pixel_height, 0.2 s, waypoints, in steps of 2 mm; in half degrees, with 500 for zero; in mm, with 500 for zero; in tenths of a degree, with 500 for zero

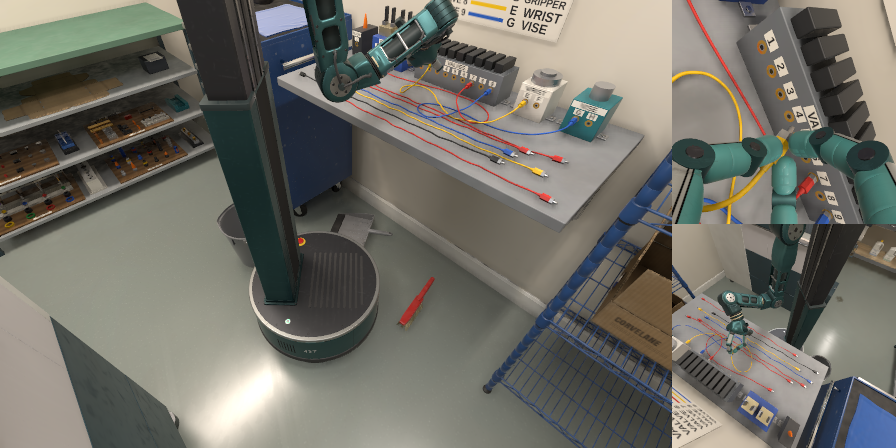R 267 395 1040, 45 57 68, 88 -41 -24, 7, tips 0 -10 147, 11 7 151, -10 6 149. Base. Camera 1391, -2 72 69, 100 3 0

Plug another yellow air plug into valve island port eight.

R448069492498514500504t500518488i500500500m528484477 B500500500
